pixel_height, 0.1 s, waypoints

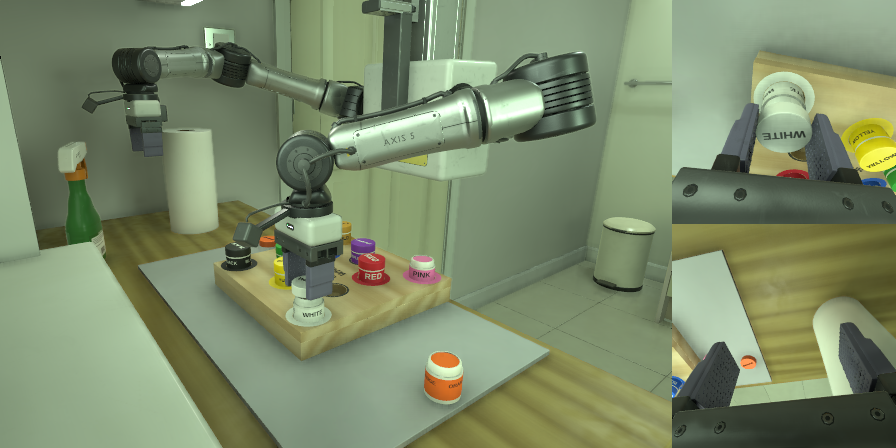R -422 128 991, 0 100 0, -59 0 81, 94. L -38 261 574, 0 100 0, -60 0 80, 45. Base. Camera 366, 0 29 96, 100 -1 0

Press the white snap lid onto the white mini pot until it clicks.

R146147239 L308294084500500501491 B500500500
